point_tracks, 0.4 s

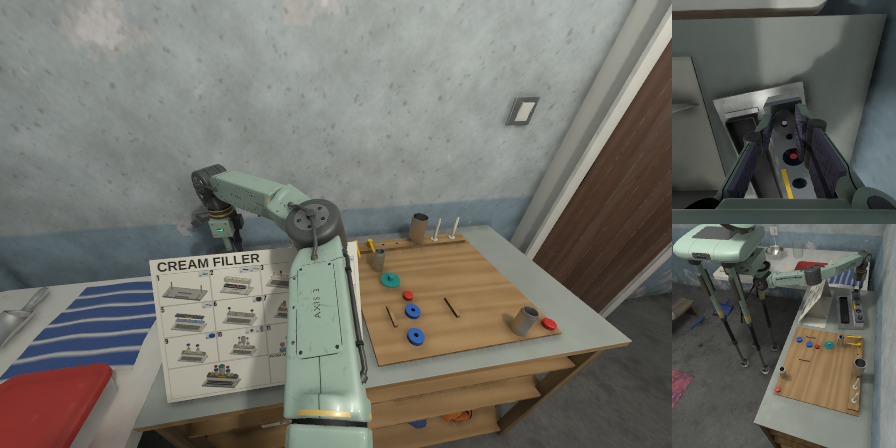R -316 93 727, 0 83 55, -12 -55 83, 27. Base. Head -9 34. Camera 1361, 0 -83 -55
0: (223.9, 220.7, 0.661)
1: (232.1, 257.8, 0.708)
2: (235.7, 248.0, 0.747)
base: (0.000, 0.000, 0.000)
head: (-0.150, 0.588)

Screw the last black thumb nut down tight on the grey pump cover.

0: (224.1, 220.8, 0.662)
1: (228.5, 256.1, 0.716)
2: (239.6, 249.7, 0.741)
